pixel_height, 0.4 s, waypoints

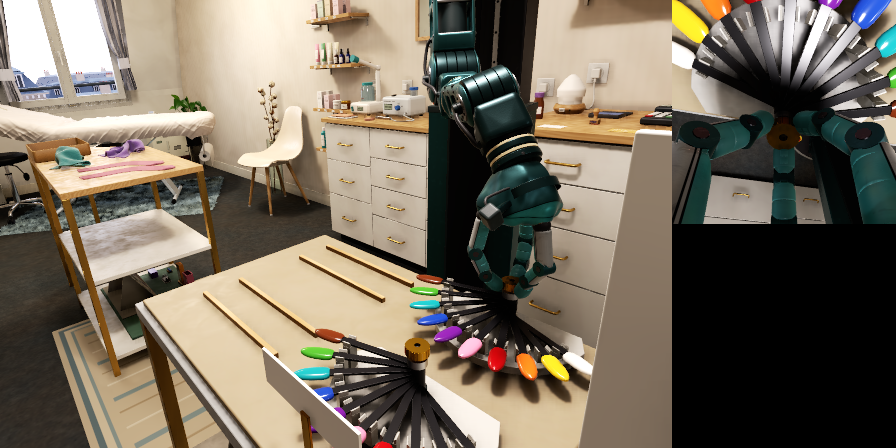R 216 289 511, 0 100 1, -34 -1 94, 19, tips 0 -18 153, 15 9 152, -16 9 152. Base. Camera 377, -2 35 93, 100 6 0

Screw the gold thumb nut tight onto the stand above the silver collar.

R511279088499526500485t500511495i488493493m512493494 B500500500
